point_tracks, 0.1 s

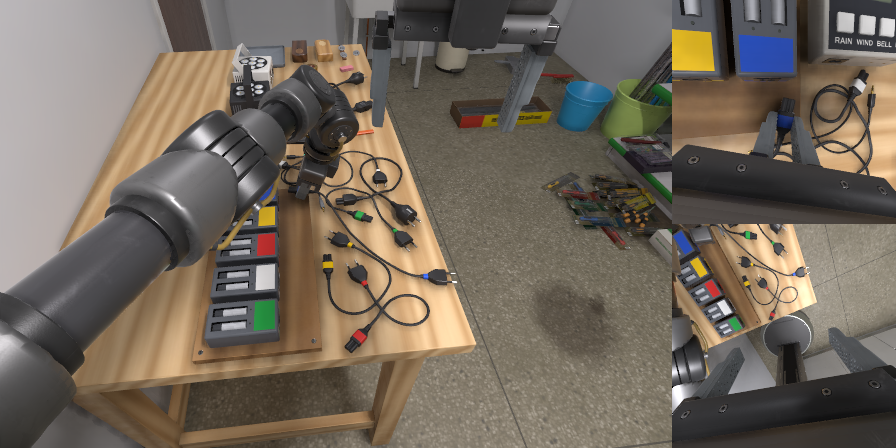R 101 -104 351, 0 68 73, 100 5 -5, 110. L -71 -76 803, -32 50 80, 13 -81 56, 19. Camera 574, 0 -68 -73
0: (477.6, -39.4, 0.263)
1: (372.9, 109.9, 0.355)
2: (512.0, 115.3, 0.348)
10: (317.8, 151.3, 0.707)
11: (303.6, 181.0, 0.814)
12: (300.2, 194.8, 0.792)

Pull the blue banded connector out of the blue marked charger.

0: (477.7, -39.4, 0.263)
1: (373.0, 109.9, 0.355)
2: (512.0, 115.3, 0.348)
10: (318.1, 152.6, 0.709)
11: (304.4, 180.2, 0.819)
12: (300.1, 197.5, 0.792)
